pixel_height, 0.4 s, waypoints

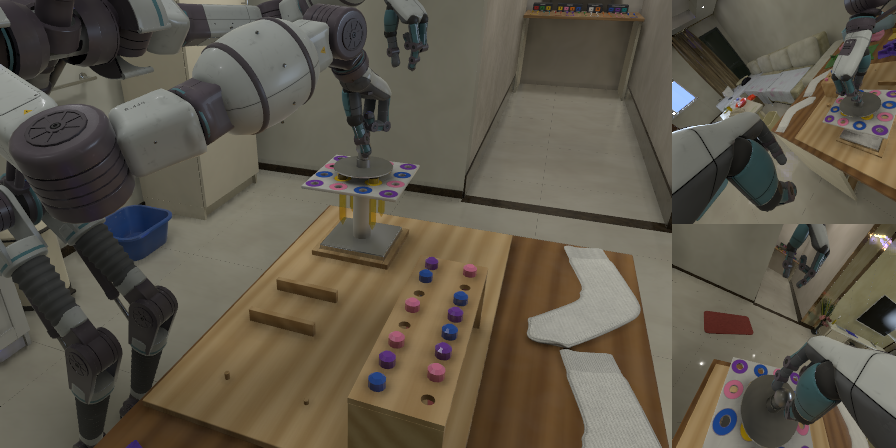R 54 333 1000, -2 100 0, 67 1 74, 0, tips 4 43 152, 39 71 155, 9 55 87. L 160 225 1294, 1 100 0, -63 1 78, 17, tips 22 -32 153, 23 -85 155, 9 -54 93. Base. Camera 571, 0 45 89, 100 1 0

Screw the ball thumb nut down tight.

R364143238500500500501t515503499i491495497m500500500 L403060346500500500499t500500500i500500500m500500500 B500500500
